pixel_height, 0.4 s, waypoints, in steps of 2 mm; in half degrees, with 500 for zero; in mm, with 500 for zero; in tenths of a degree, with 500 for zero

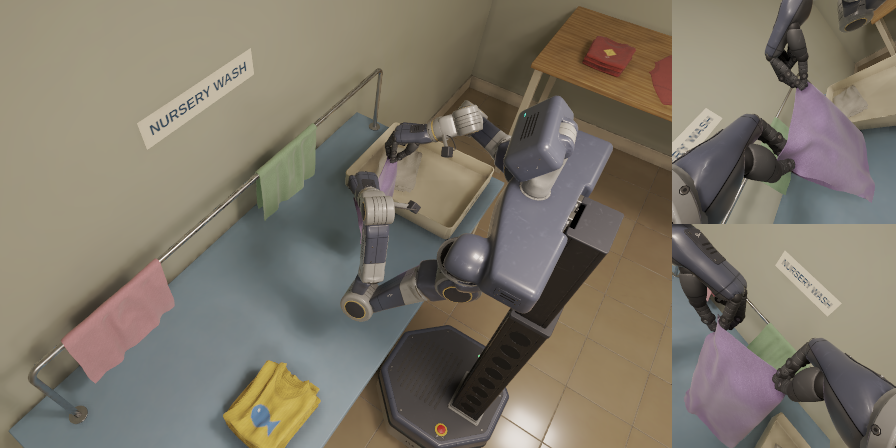R 192 983 1008, -30 95 7, -93 -31 21, 0, tips 15 43 125, 24 48 125, 7 52 126, -10 43 56, -22 41 51. L 102 1014 887, -15 93 34, 1 35 -94, 0, tips 16 -37 125, 26 -52 126, 7 -51 126, -10 -43 56, -22 -42 51. Base. Camera 2218, 2 79 61, 100 -3 0

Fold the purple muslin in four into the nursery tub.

R394156617500500500500t502516494i498494498m499491495r500500500l500500500 L363195602500500500500t501482493i495512495m499508496r500500500l500500500 B468421501
